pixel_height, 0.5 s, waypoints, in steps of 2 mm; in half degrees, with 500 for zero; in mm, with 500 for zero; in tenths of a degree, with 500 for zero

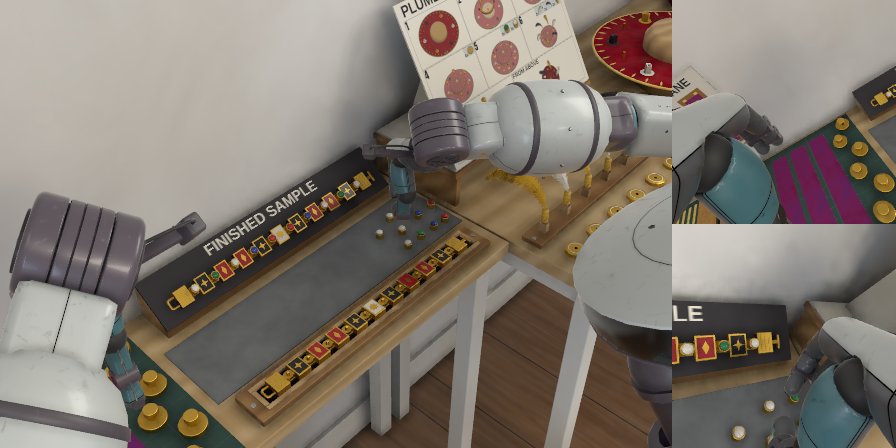R 66 858 1066, -12 99 -2, -4 1 100, 13, tips 24 34 134, 26 81 135, 9 54 93. L -280 610 531, 0 100 0, 73 0 -69, 119, tips 22 14 152, 30 -130 154, 6 -130 154. Base. Camera 1689, -3 64 76, 100 5 0

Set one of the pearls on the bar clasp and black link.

R391213403501507499498t500502499i500499500m499500500 L090354539 B500500500
